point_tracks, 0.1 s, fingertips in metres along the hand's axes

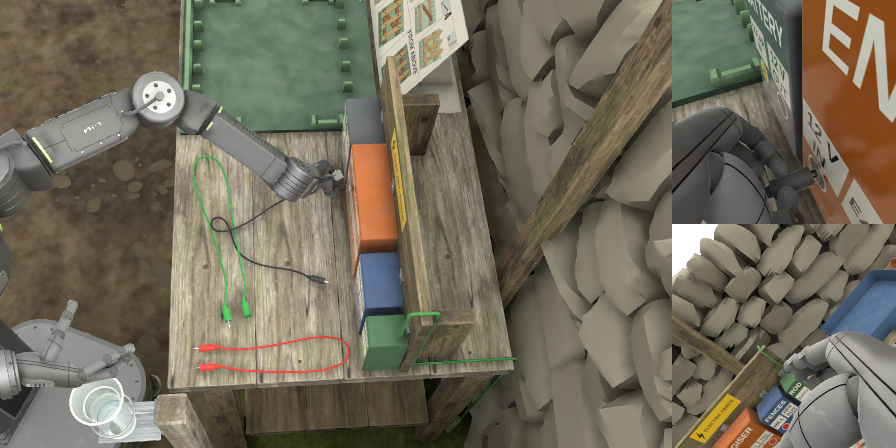R -328 146 1012, 52 -67 53, 79 61 0, 81, tips 13 -10 103, 18 89 104, 3 90 105, -11 90 102, -24 88 86. L 4 -75 1596, 48 52 71, 8 78 -62, 2, tips 13 -29 90, 15 -50 93, 5 -38 53, -9 -37 47, -19 -36 43. Base. Camera 1436, 6 -46 -89
0: (34.6, 396.8, 0.949)
1: (70.0, 306.0, 1.013)
2: (127.1, 350.4, 1.012)
3 thumb: (0.013, -0.010, 0.103)
4 index: (0.018, 0.089, 0.104)
5 middle: (0.003, 0.090, 0.105)
6 ring: (-0.011, 0.090, 0.102)
7 little: (-0.024, 0.088, 0.086)
10: (309.1, 156.7, 1.511)
11: (337.2, 192.4, 1.589)
12: (336.4, 185.0, 1.603)
13 thumb: (0.013, -0.029, 0.090)
14 index: (0.015, -0.050, 0.093)
15 middle: (0.005, -0.038, 0.053)
16 ring: (-0.009, -0.037, 0.047)
17 little: (-0.019, -0.036, 0.043)
base: (0.000, 0.000, 0.000)

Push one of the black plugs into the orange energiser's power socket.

0: (35.0, 397.4, 0.949)
1: (70.4, 306.5, 1.013)
2: (127.5, 351.0, 1.012)
10: (312.3, 157.1, 1.510)
11: (341.2, 192.4, 1.587)
12: (340.5, 185.6, 1.600)
13 thumb: (0.019, -0.054, 0.071)
14 index: (0.021, -0.024, 0.069)
